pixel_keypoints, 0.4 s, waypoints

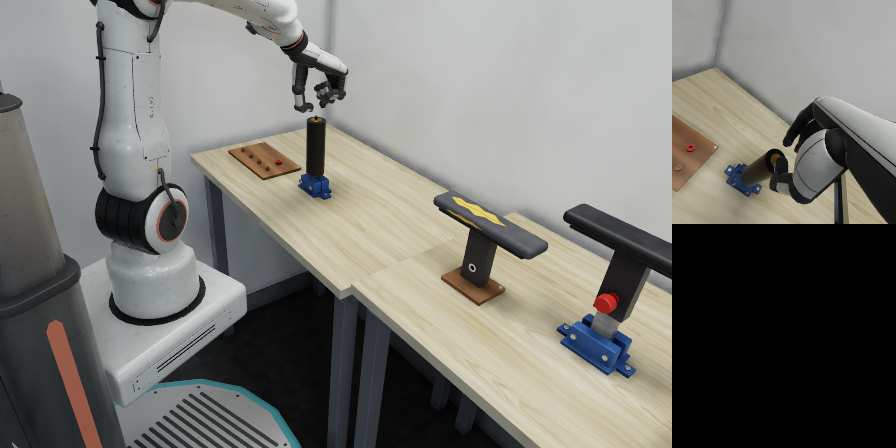R -48 -288 1315, -1 83 56, 76 -36 55, 10, tips 25 45 154, 25 89 156, 8 62 105, -14 57 94, -30 55 84. Base. Camera 1424, 4 -85 -53

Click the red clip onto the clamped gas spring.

R473255514471325514477323511t500500499i500499500m500500500r500500500l500500500 B500500500
